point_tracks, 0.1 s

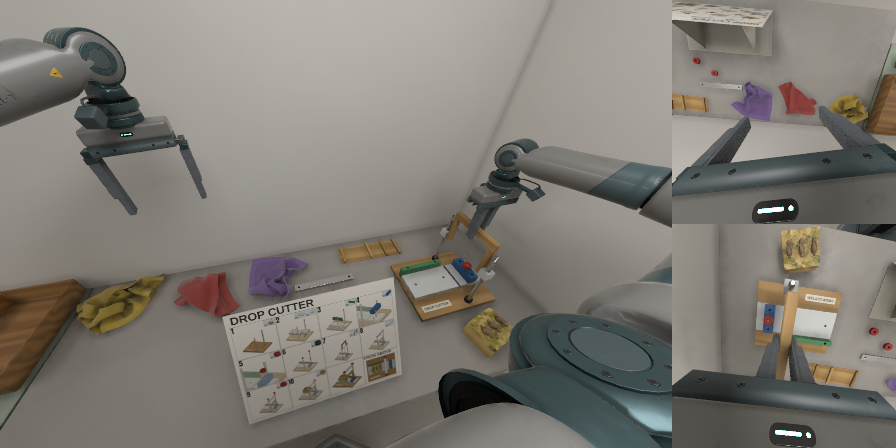R 447 28 721, 0 76 64, -97 17 -20, 17. L -380 -55 508, 0 77 64, -89 30 -35, 128. Base. Camera 1570, 0 -76 -64
0: (490.4, 200.7, 0.644)
1: (478.6, 230.6, 0.725)
2: (468.8, 232.6, 0.717)
10: (137.5, 146.5, 0.431)
11: (127.9, 207.5, 0.482)
12: (203.2, 190.6, 0.534)
base: (0.000, 0.000, 0.000)

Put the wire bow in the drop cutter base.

0: (482.7, 214.9, 0.676)
1: (470.9, 242.2, 0.756)
2: (464.2, 243.7, 0.751)
10: (137.5, 146.5, 0.431)
11: (127.8, 207.5, 0.482)
12: (203.2, 190.7, 0.534)
